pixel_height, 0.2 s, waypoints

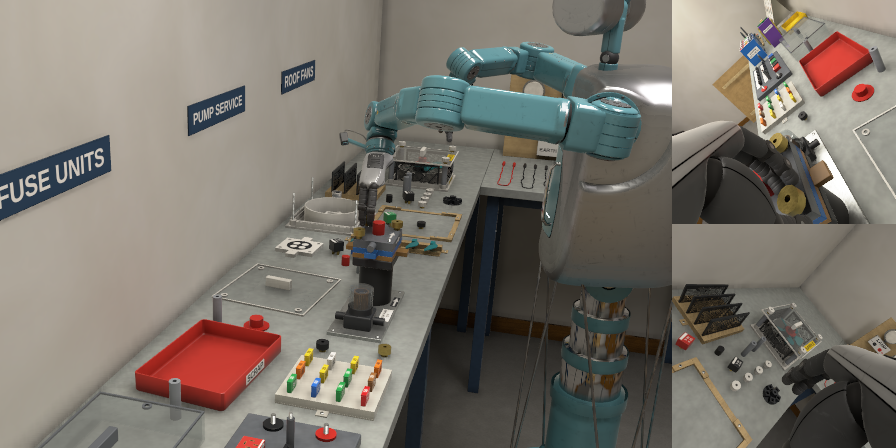R 316 429 2087, 0 100 0, 1 0 100, 96, tips 15 -12 123, 24 105 124, 6 106 125. L 89 520 1609, 0 100 1, 10 -1 99, 30, tips 16 -25 124, 24 -69 126, 7 -71 125. Base. Camera 699, 1 32 95, 100 -4 0

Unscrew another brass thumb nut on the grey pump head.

R446132270500500500500i500500500m500500500 L368215181499552500503t500500500i500500500m499493501 B500500500
